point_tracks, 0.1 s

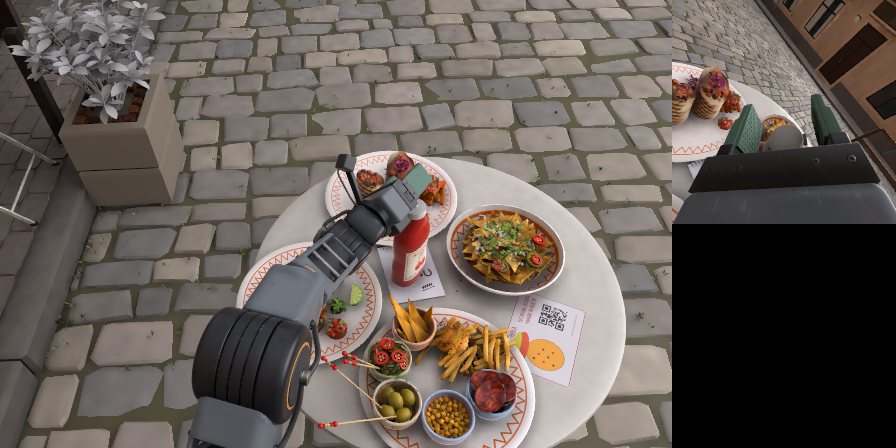R 124 -72 958, 61 -59 53, 50 -23 -84, 62. Camera 910, -3 -66 -75
0: (366.5, 222.3, 0.895)
1: (393.0, 187.9, 0.992)
2: (421.8, 173.8, 0.924)

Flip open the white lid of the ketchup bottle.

0: (367.1, 221.9, 0.893)
1: (392.4, 186.6, 0.990)
2: (423.4, 175.0, 0.923)
